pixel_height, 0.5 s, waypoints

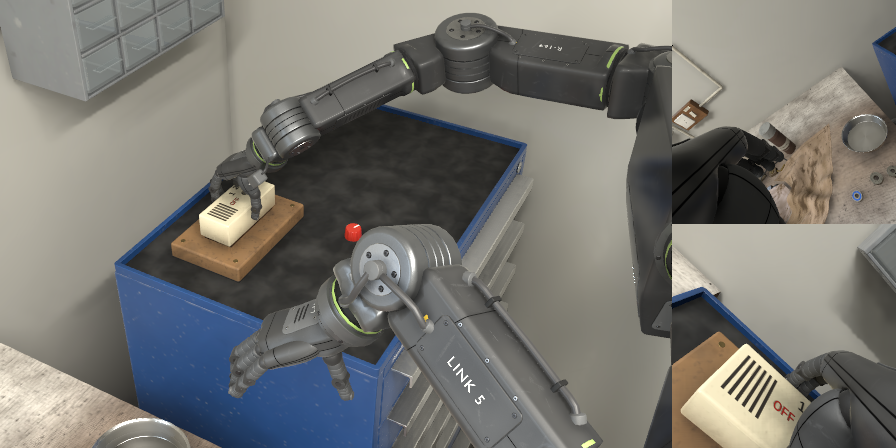R -138 786 1079, 1 100 4, -86 -1 50, 52, tips 13 7 105, 20 72 105, 5 72 105, -8 36 47, -19 35 43. L -24 604 544, 0 100 0, 98 0 -21, 81, tips 13 10 103, 18 -89 104, 3 -90 105, -11 -90 102, -24 -88 86. Base. Camera 848, 2 60 80, 100 -3 0

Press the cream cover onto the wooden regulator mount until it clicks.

R237208056497500502485t502523497i499487499m500489498r500500500l500500500 L294381244500500500500 B500500500
